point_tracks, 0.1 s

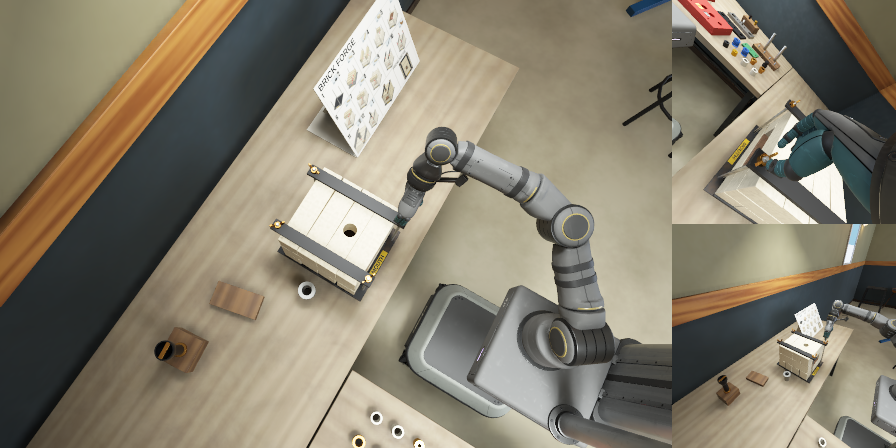R 168 -19 1025, -1 27 96, -55 80 -23, 11, tips 13 22 105, 13 56 105, 5 36 63. Base. Camera 1243, 0 -27 -96
0: (413.1, 199.3, 0.909)
1: (407.3, 210.3, 1.028)
2: (400.7, 220.5, 1.021)
3: (0.013, 0.022, 0.105)
4: (0.013, 0.056, 0.105)
5: (0.005, 0.036, 0.063)
base: (0.000, 0.000, 0.000)

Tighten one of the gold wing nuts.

0: (412.2, 200.0, 0.914)
1: (405.6, 210.5, 1.033)
2: (400.9, 221.5, 1.026)
3: (0.013, 0.023, 0.104)
5: (0.005, 0.036, 0.062)
